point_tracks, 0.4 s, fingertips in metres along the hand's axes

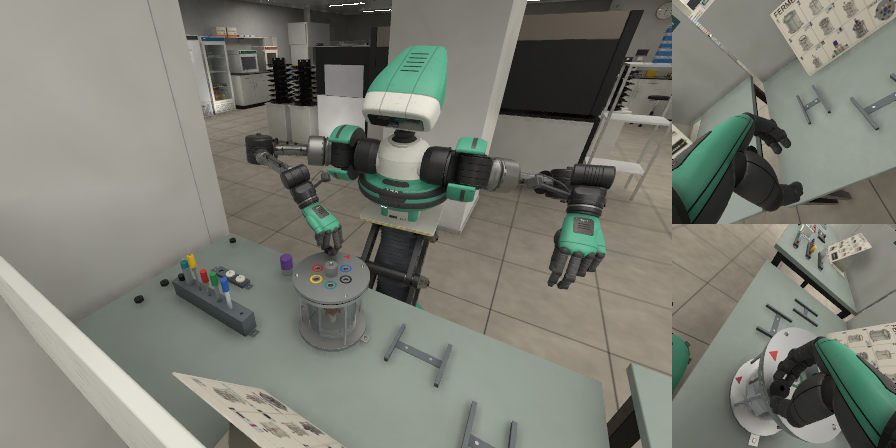R -21 69 866, 0 87 50, 75 33 -57, 16, tips 14 30 124, 24 61 125, 6 62 125, -10 43 56, -22 42 51. L 486 110 671, 0 86 51, 45 -46 77, 46, tips 15 -16 124, 24 -77 125, 6 -77 125, -10 -40 66, -22 -39 60. Base. Camera 703, -1 -86 -51
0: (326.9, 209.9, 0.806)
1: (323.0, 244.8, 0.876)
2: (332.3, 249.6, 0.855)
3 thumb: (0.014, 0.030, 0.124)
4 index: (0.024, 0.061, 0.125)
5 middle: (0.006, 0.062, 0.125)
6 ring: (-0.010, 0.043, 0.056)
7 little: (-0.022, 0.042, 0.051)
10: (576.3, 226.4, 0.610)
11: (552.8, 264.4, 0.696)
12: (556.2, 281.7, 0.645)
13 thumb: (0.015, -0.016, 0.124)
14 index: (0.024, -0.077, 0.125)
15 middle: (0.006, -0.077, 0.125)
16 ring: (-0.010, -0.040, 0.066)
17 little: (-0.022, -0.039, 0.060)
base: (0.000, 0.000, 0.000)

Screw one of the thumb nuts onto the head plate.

0: (324.9, 211.3, 0.802)
1: (323.1, 247.2, 0.868)
2: (328.6, 250.1, 0.855)
3 thumb: (0.016, 0.040, 0.121)
4 index: (0.022, 0.058, 0.123)
5 middle: (0.006, 0.058, 0.123)
6 ring: (-0.011, 0.044, 0.056)
7 little: (-0.021, 0.041, 0.052)
10: (576.4, 226.9, 0.609)
11: (552.9, 264.9, 0.695)
12: (556.3, 282.2, 0.645)
13 thumb: (0.015, -0.017, 0.124)
16 ring: (-0.010, -0.041, 0.066)
17 little: (-0.021, -0.039, 0.060)
base: (0.000, 0.000, -0.001)
